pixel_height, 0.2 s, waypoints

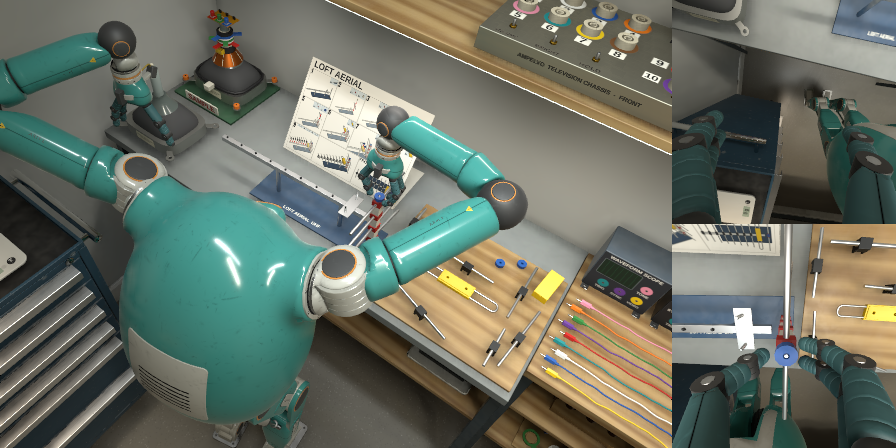R 165 972 864, -1 100 0, 86 1 -51, 31, tips 0 -24 145, 12 24 146, -12 24 146. L -403 852 935, 0 100 0, 89 0 -46, 126, tips 0 75 145, 12 -74 147, -12 -74 147. Base. Camera 1186, 5 78 62, 100 -6 0

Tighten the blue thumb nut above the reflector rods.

R378194214500456500501t500500500i500500500m500499500 L143128333 B500500500
